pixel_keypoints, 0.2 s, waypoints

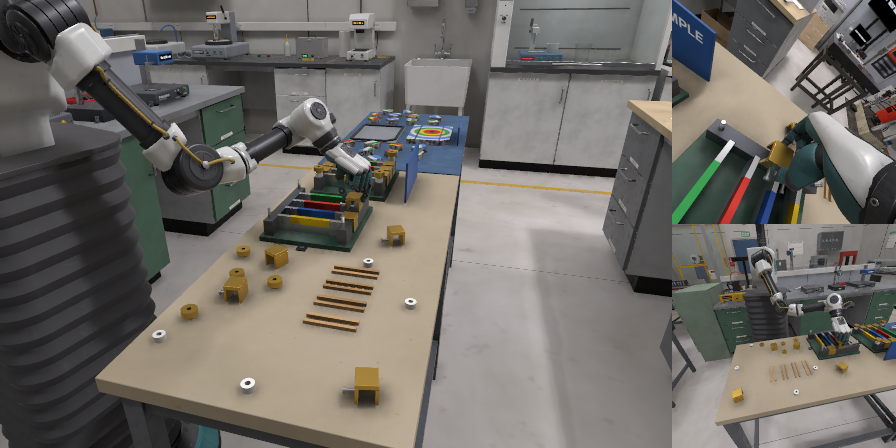R 47 -68 1169, 1 90 44, 96 11 -25, 18, tips 15 23 124, 15 67 125, 7 45 63, -10 43 56, -22 41 51. Base. Camera 1381, -1 -90 -43

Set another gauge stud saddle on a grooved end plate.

R518391501513459500522462503t501515496i502485496m500500500r500500500l500500500 B500500500
